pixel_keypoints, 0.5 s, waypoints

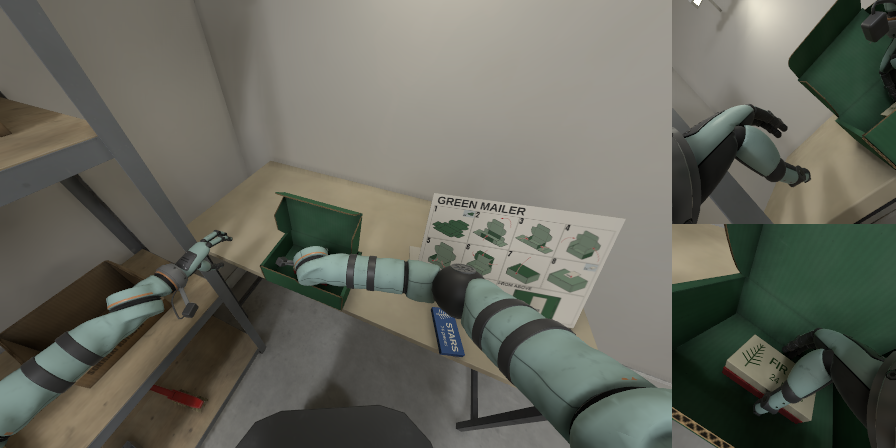R -67 132 689, -24 61 75, 38 -65 65, 76, tips 13 -5 105, 18 83 106, 3 83 105. L -297 74 593, 27 4 96, -28 96 3, 60, tips 13 -3 104, 18 -76 105, 3 -76 106. Base. Head -3 39. Camera 614, 1 -71 -71

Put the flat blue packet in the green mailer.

R484518364468573382482538383t500500500i500500500m500500500 L346546500384563500392516500t500500500i500500500m500500500 B500500500
